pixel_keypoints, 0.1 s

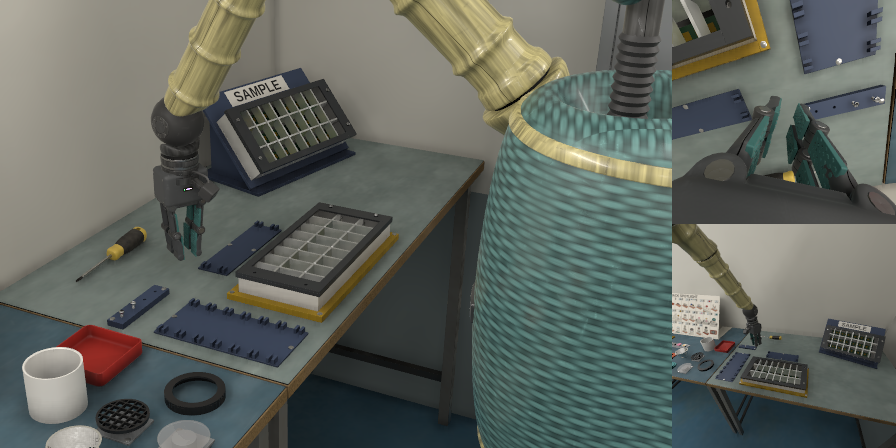R -269 35 1581, -3 89 45, -84 22 -50, 20. Base. Camera 790, 2 -91 -42

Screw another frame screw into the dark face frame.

R316449476328538479310550474
